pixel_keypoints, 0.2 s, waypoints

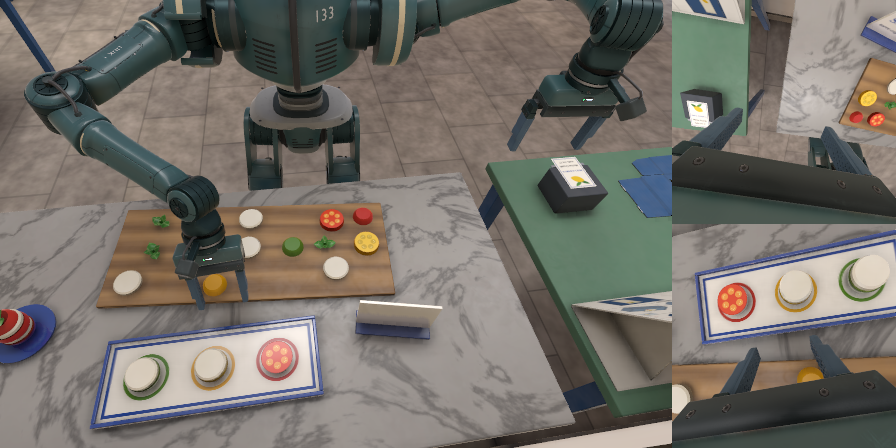R -214 140 684, 7 86 50, -98 16 -14, 70. L 378 -147 652, -3 58 82, -100 4 -6, 110. Base. Camera 1585, 3 -58 -82

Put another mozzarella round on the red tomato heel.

R382494562419563559373577558 L747288500 B500500500
